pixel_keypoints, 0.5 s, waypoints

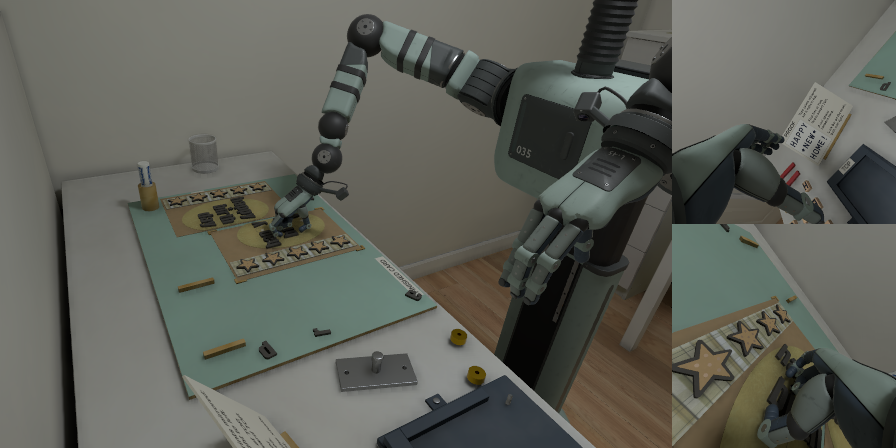R -108 26 1071, -5 86 51, -88 21 -43, 27, tips 13 12 91, 13 66 92, 6 37 58, -9 35 51. L 199 40 421, -5 86 51, 87 -21 44, 81, tips 13 10 103, 18 -89 104, 3 -89 105, -11 -90 102. Base. Camera 584, 5 -86 -50

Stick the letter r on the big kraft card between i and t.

R459457442467525444450530447t500500500i500500500m500499504r501499504 L752379501 B500500500
